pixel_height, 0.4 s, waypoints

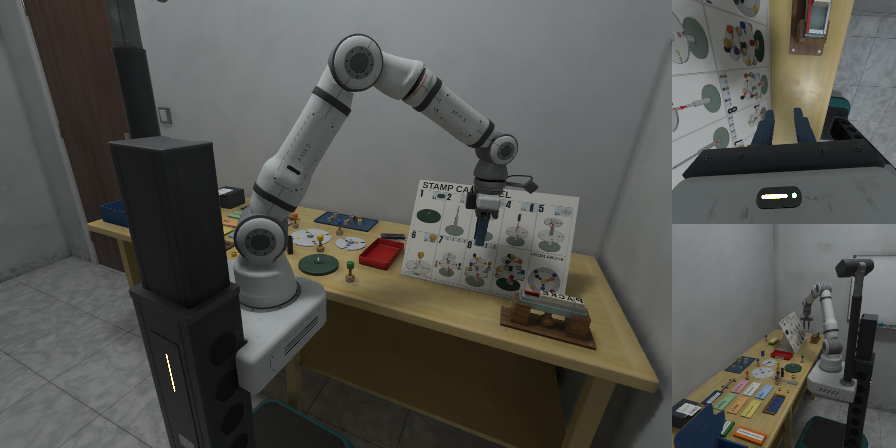R 364 339 769, -1 100 0, -31 0 -95, 28. Base. Camera 518, 0 37 93, 100 -1 0

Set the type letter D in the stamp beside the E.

R425224171500481500500 B500500500
